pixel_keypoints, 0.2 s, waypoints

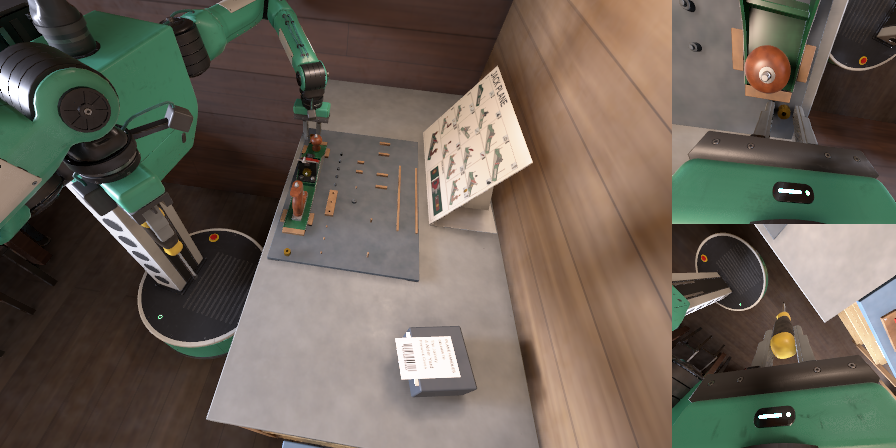R -263 1 457, -4 58 81, 78 53 -33, 28. L -81 -301 1072, -5 60 80, -99 -14 4, 29. Base. Camera 716, 4 -59 -81

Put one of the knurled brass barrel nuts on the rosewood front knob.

R276410499317494489324505510 L475320500473367499479368500 B500500500
